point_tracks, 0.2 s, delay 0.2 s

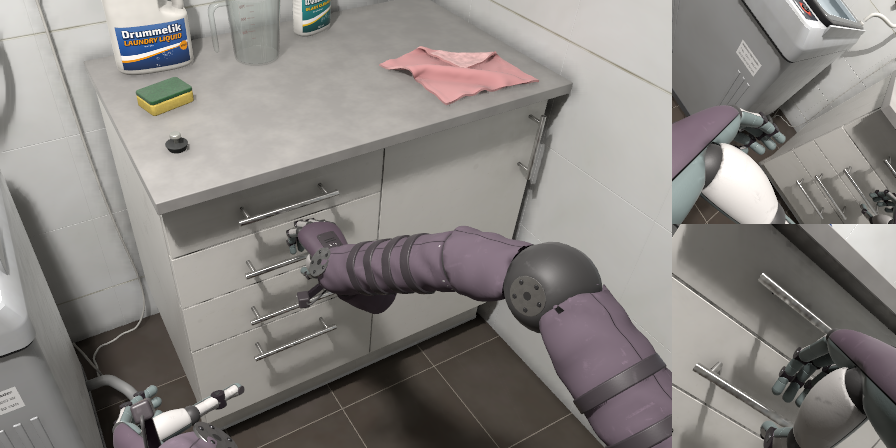R -67 68 1190, -28 30 91, -38 -91 18, 29, tips 15 20 139, 21 64 140, 4 64 140, -12 65 136, -27 68 121. L -183 215 787, 36 -28 89, 89 -17 -41, 114, tips 15 24 137, 21 -109 141, 4 -109 141, -13 -110 136, -28 -111 118. Camera 886, 1 -76 -65
0: (315.9, 241.6, 1.081)
1: (304.7, 270.4, 1.186)
2: (295.2, 246.9, 1.195)
3: (0.015, 0.020, 0.139)
4: (0.021, 0.064, 0.140)
5: (0.004, 0.064, 0.140)
6: (-0.012, 0.065, 0.136)
7: (-0.027, 0.068, 0.121)
10: (128.2, 451.1, 0.680)
11: (234.3, 390.1, 0.759)
12: (149.5, 396.4, 0.814)
13: (0.015, 0.024, 0.137)
14: (0.021, -0.109, 0.141)
15: (0.004, -0.109, 0.141)
16: (-0.013, -0.110, 0.136)
17: (-0.028, -0.111, 0.118)

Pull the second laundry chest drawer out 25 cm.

0: (307.9, 244.0, 1.120)
1: (298.0, 271.4, 1.225)
2: (288.8, 248.6, 1.234)
6: (-0.013, 0.065, 0.136)
7: (-0.027, 0.069, 0.121)
10: (128.4, 450.9, 0.680)
11: (234.4, 390.0, 0.759)
12: (149.6, 396.2, 0.815)
